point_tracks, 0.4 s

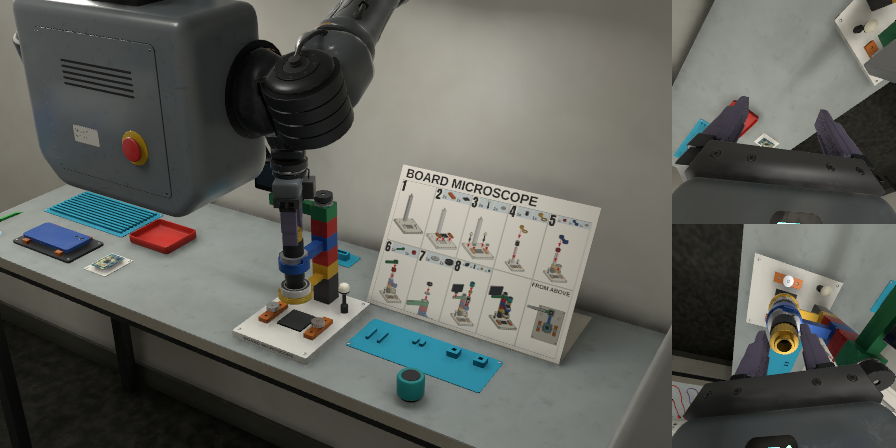R -83 17 1563, 2 89 45, 12 -45 89, 44. L -237 -117 1785, 2 90 44, 1 44 -90, 94. Base. Camera 914, -2 -90 -44
0: (288.7, 173.9, 1.509)
1: (288.8, 239.7, 1.534)
2: (294.4, 224.3, 1.591)
10: (221.8, 116.5, 1.732)
11: (223.3, 179.3, 1.734)
12: (229.2, 159.5, 1.836)
base: (0.000, 0.000, 0.000)

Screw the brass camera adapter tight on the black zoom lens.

0: (288.9, 173.6, 1.510)
1: (299.3, 235.4, 1.549)
2: (284.1, 228.4, 1.577)
10: (221.8, 116.6, 1.732)
11: (223.3, 179.4, 1.734)
12: (229.2, 159.6, 1.836)
